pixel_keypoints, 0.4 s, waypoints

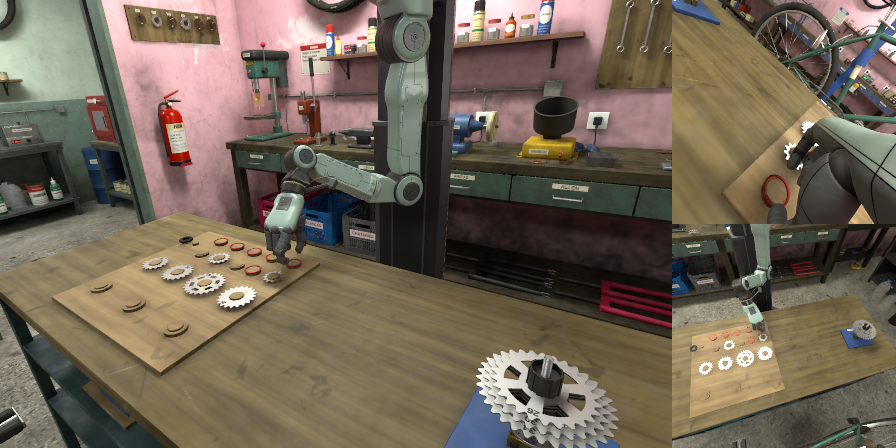R -112 88 934, 4 94 35, -36 34 -87, 31, tips 22 22 131, 21 91 132, 8 52 89, -13 48 79. Base. Camera 450, -5 -93 -37

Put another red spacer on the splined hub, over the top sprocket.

R452494508461551511451567504t500500500i500499500m500500500r500500500 B500500500
